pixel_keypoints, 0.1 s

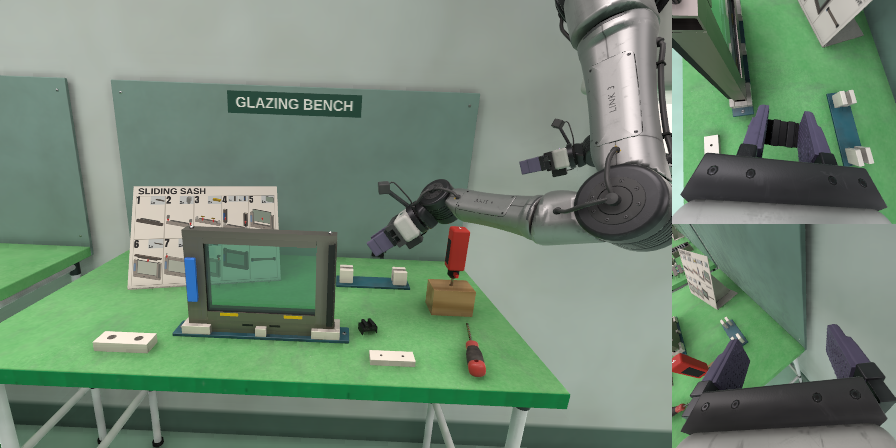R 576 -174 1056, -77 16 61, 59 -19 79, 94. L 96 46 814, -75 54 39, 30 -25 92, 36. Base. Camera 455, 4 -96 -26

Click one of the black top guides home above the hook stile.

R737396500 L578455475533497463531505471 B500500500
